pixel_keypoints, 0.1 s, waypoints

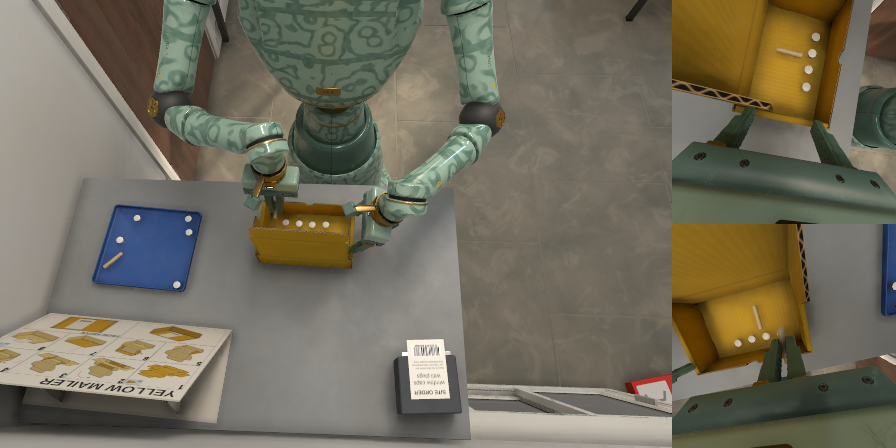R -134 -38 1006, -1 53 85, -100 -7 3, 9. L 44 14 1021, -43 31 85, 7 -92 37, 79. Base. Camera 1029, -1 -37 -93

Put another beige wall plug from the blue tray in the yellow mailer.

R467443512474491511465490511 L544485510519478511517543510 B500500500
